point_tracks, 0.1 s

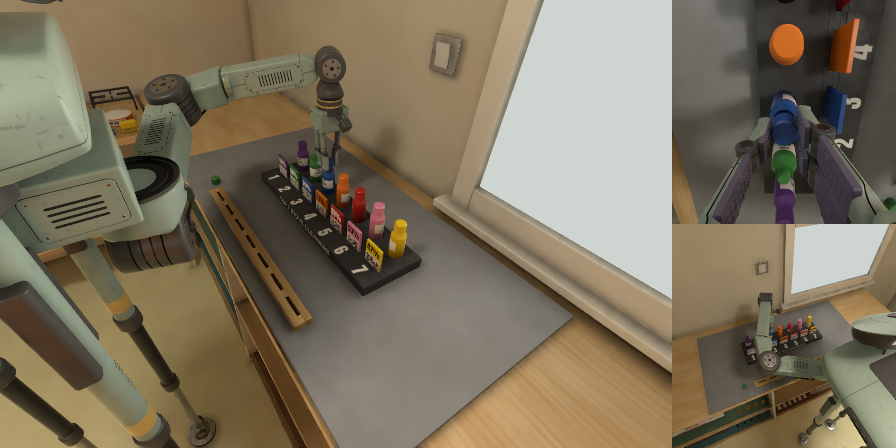R -19 -177 939, -2 77 64, -84 33 -43, 25. Base. Camera 606, 2 -77 -64
0: (328.5, 116.5, 0.863)
1: (334.9, 156.7, 0.949)
2: (321.2, 160.8, 0.929)
base: (0.000, 0.000, 0.000)

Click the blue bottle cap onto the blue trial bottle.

0: (328.5, 119.8, 0.868)
1: (333.4, 160.0, 0.952)
2: (322.7, 163.2, 0.937)
